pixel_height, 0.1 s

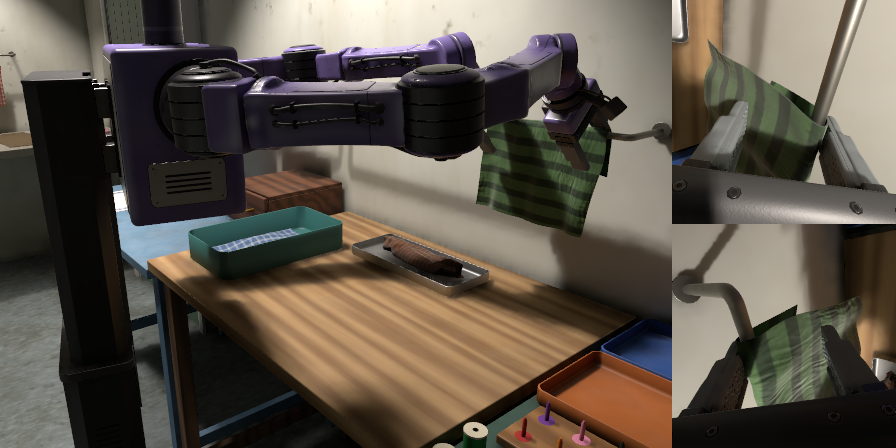R 440 196 996, 56 71 43, -56 71 -43, 68. L 319 196 1155, 56 70 43, 56 -71 43, 66. Base. Camera 536, 0 32 95, 100 1 0

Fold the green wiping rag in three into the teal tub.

R590144342500500500501 L496130341500500500503 B500500500
